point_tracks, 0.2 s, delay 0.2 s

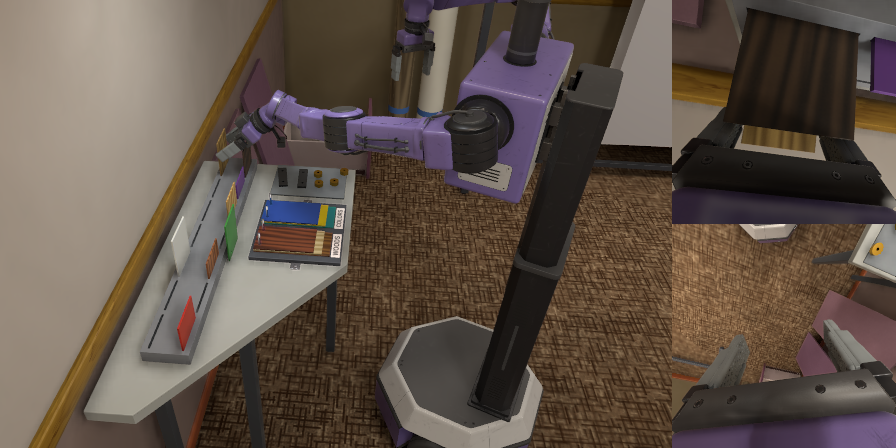R 218 -440 1639, -3 78 62, -91 24 -34, 94. L -310 -218 1595, -79 44 43, -8 62 -78, 88. Base. Camera 935, 2 -78 -63
0: (414.8, 30.6, 1.564)
1: (426.7, 68.7, 1.659)
2: (393.0, 74.7, 1.619)
10: (256.3, 123.9, 1.543)
11: (221.0, 155.9, 1.553)
12: (229.6, 136.4, 1.637)
base: (0.000, 0.000, 0.000)

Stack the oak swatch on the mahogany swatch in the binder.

0: (414.7, 30.7, 1.564)
1: (426.6, 68.7, 1.659)
2: (392.9, 74.7, 1.619)
10: (255.7, 114.6, 1.527)
11: (220.3, 146.3, 1.539)
12: (228.4, 128.4, 1.617)
base: (0.000, 0.000, 0.001)
